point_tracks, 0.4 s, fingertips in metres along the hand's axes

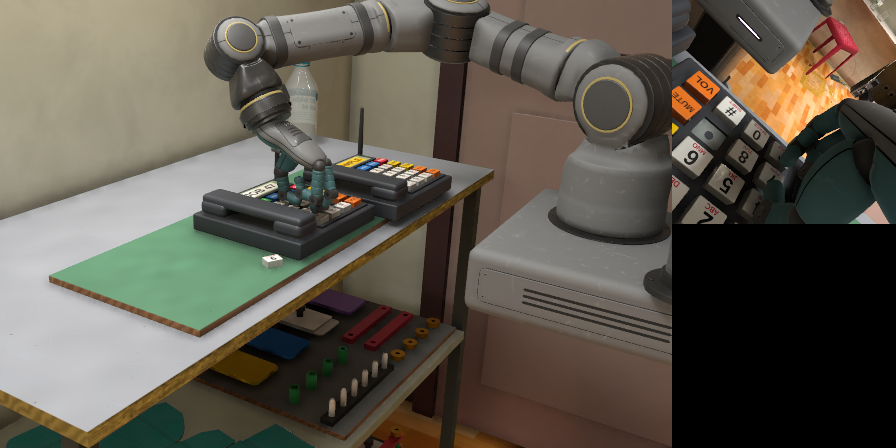R -39 -17 986, -3 93 35, 80 24 -55, 7, tips 14 25 90, 15 53 92, 5 37 60. Base. Camera 1094, 4 -93 -36
0: (305.8, 115.1, 0.943)
1: (295.3, 207.1, 0.993)
2: (312.2, 212.0, 0.978)
3 thumb: (0.014, 0.025, 0.090)
4 index: (0.015, 0.053, 0.092)
5 middle: (0.005, 0.037, 0.060)
base: (0.000, 0.000, 0.000)

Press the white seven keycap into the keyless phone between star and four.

0: (305.7, 119.2, 0.945)
1: (297.5, 211.5, 0.993)
2: (310.0, 215.2, 0.982)
3 thumb: (0.014, 0.031, 0.091)
4 index: (0.016, 0.045, 0.092)
5 middle: (0.005, 0.037, 0.062)
